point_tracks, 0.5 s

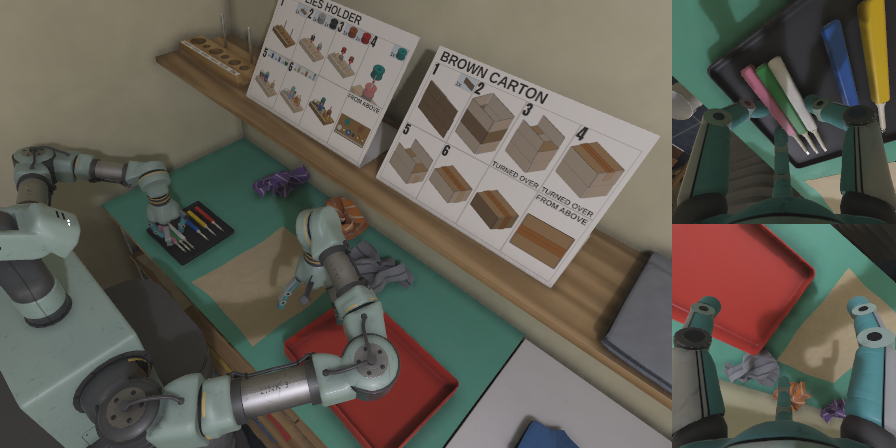R -48 173 1017, -6 70 71, -71 -53 46, 142, tips 0 -82 147, 71 41 147, -71 41 147. L -518 35 1357, -6 70 71, 67 -50 55, 41, tips 0 34 147, 20 -16 145, -20 -16 145. Base. Camera 1043, 6 -70 -71
0: (316.2, 264.5, 0.931)
1: (339.2, 318.6, 0.979)
2: (291.7, 276.4, 1.054)
3: (0.000, -0.082, 0.147)
4: (0.071, 0.041, 0.147)
5: (-0.071, 0.041, 0.147)
10: (161.3, 206.4, 1.271)
11: (178.2, 229.3, 1.373)
12: (161.2, 239.2, 1.340)
13: (0.000, 0.034, 0.147)
14: (0.020, -0.016, 0.145)
15: (-0.020, -0.016, 0.145)
base: (0.000, 0.000, 0.000)

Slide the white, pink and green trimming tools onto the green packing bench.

0: (316.2, 264.6, 0.931)
1: (339.2, 318.6, 0.980)
2: (291.6, 276.3, 1.054)
10: (160.1, 202.3, 1.259)
11: (175.2, 226.9, 1.357)
12: (162.1, 234.4, 1.332)
13: (0.000, 0.020, 0.143)
14: (0.014, -0.008, 0.142)
15: (-0.014, -0.008, 0.142)
